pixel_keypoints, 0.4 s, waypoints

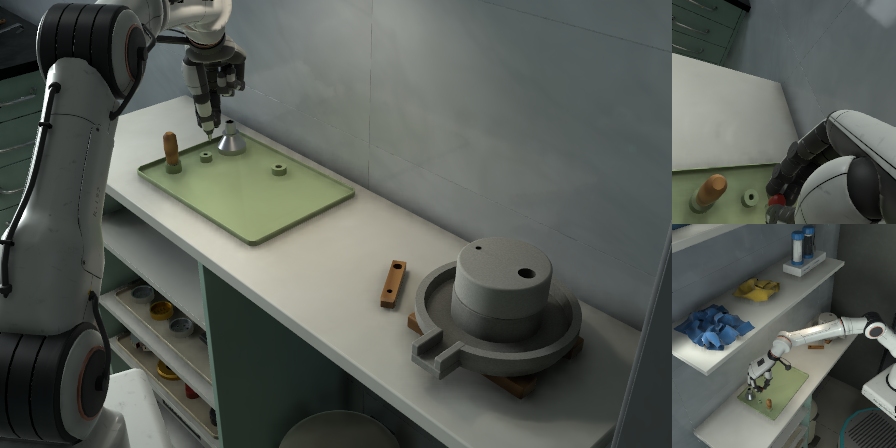R -243 -197 1489, 2 86 51, -8 -51 86, 7, tips 21 51 176, 34 79 178, 8 80 178, -14 61 79, -31 59 72. Camera 728, 0 -85 -53

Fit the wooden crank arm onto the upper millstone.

R361269518368360521368353516t501511497i498493497m501496498r500500500l501500500
